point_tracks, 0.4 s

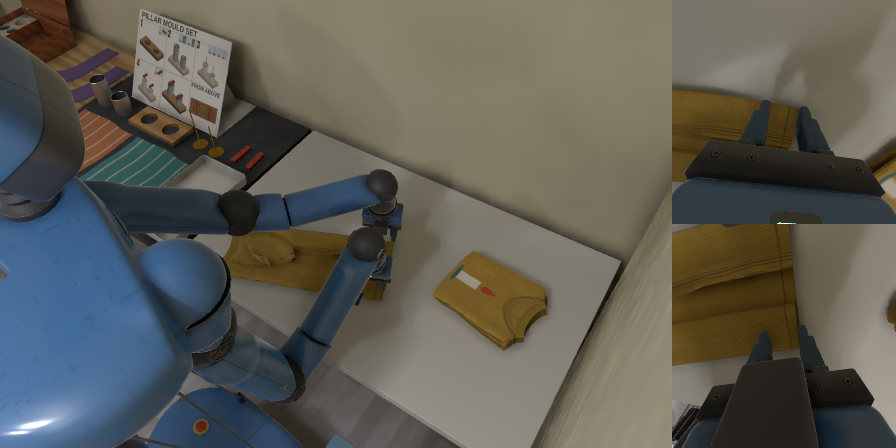R 89 138 1321, 12 42 90, 98 11 -18, 39. L 123 25 1414, 11 48 87, 98 11 -18, 39. Base. Camera 1129, -6 -66 -75
0: (369.2, 262.5, 1.213)
1: (360.2, 279.0, 1.327)
2: (384.5, 282.2, 1.316)
10: (381.6, 209.0, 1.310)
11: (394.6, 233.9, 1.409)
12: (371.6, 231.3, 1.419)
base: (0.000, 0.000, 0.000)

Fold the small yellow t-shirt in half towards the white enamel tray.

0: (368.9, 263.7, 1.214)
1: (360.0, 280.0, 1.327)
2: (384.2, 283.2, 1.316)
10: (381.1, 209.8, 1.311)
11: (394.2, 234.7, 1.410)
12: (371.3, 232.0, 1.421)
